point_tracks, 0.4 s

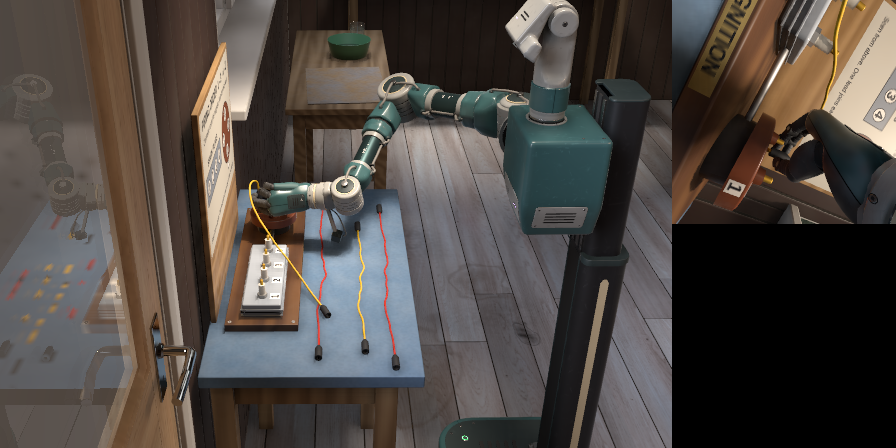R -181 -61 1935, -68 -21 70, -73 30 -62, 9, tips 15 31 124, 24 54 126, 6 57 125, -10 43 56, -22 42 50. Base. Camera 1001, 0 -87 -49
0: (291.5, 207.5, 1.851)
1: (264.0, 195.9, 1.944)
2: (254.5, 199.2, 1.926)
3: (0.015, 0.031, 0.124)
4: (0.024, 0.054, 0.126)
5: (0.006, 0.057, 0.125)
6: (-0.010, 0.043, 0.056)
7: (-0.022, 0.042, 0.050)
base: (0.000, 0.000, 0.000)

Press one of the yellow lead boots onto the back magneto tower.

0: (292.2, 209.0, 1.854)
1: (263.3, 198.0, 1.945)
2: (256.8, 200.3, 1.932)
3: (0.019, 0.057, 0.115)
4: (0.020, 0.040, 0.120)
5: (0.006, 0.046, 0.120)
6: (-0.010, 0.043, 0.057)
7: (-0.022, 0.042, 0.051)
